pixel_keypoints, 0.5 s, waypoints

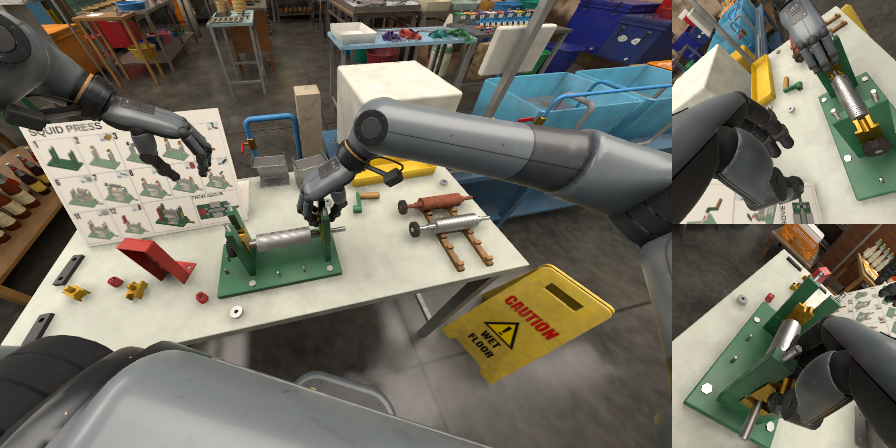R -27 -14 490, -1 63 78, -98 15 -14, 18, tips 17 31 123, 25 65 124, 6 66 124, -14 61 121. L -290 -104 438, 0 64 77, -90 33 -27, 32, tips 16 -22 123, 26 -71 125, 6 -71 125, -15 -71 121. Base. Head 14 50. Camera 1310, 0 -64 -77

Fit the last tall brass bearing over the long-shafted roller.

R486433526493494519482496523t501502499i500499500m500499499r500500499 L312324499335426498368414501t500500500i500499500m500500500r500500500
